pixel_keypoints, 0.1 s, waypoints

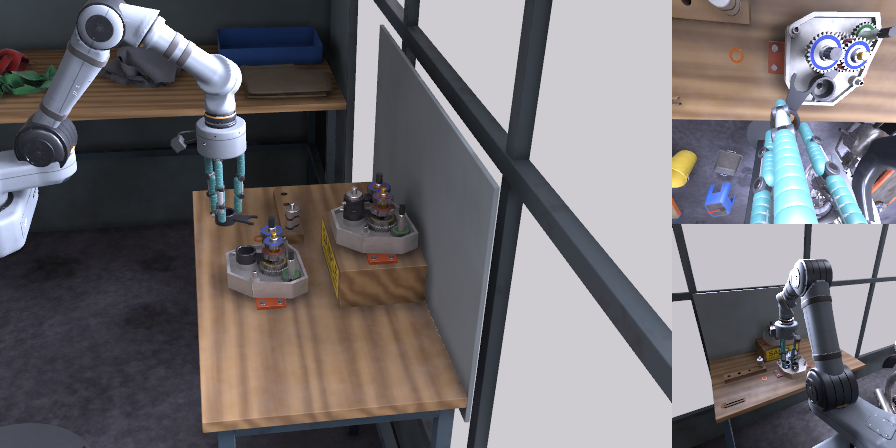R -238 -33 1840, -2 87 50, 82 30 -48, 42. Base. Camera 1020, 2 -87 -49

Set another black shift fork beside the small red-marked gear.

R387403489379475486401484492 B499500500
